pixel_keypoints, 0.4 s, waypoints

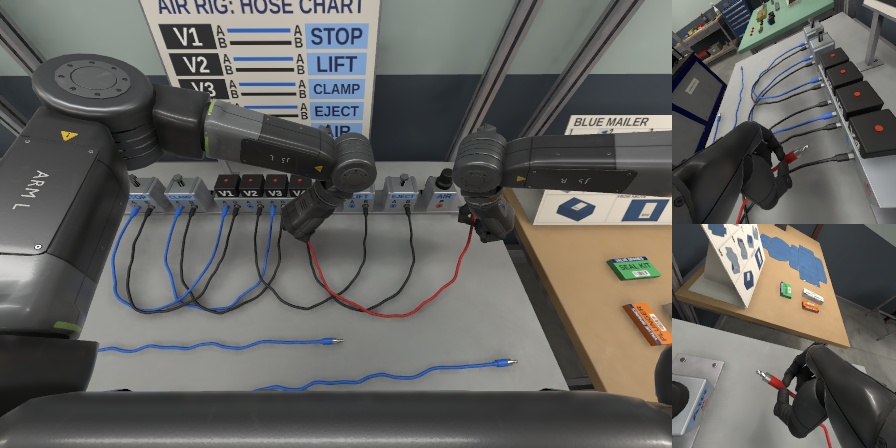R 303 6 572, -11 39 91, 93 35 -4, 0, tips 18 38 106, 19 53 107, 7 45 63, -10 43 56, -22 42 51. L -65 6 571, 7 41 91, 94 -33 8, 0, tips 17 -42 106, 19 -58 108, 6 -45 62, -10 -43 55, -22 -42 50. Base. Head 0 54. Camera 1425, 0 -58 -82

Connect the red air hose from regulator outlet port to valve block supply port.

R646458618610503577618505582t501511494i502488493m500501499r500500500l500501499 L478457619491503579482505583t502489494i502512494m500500499r500499499l501500500 B500500500 E499500
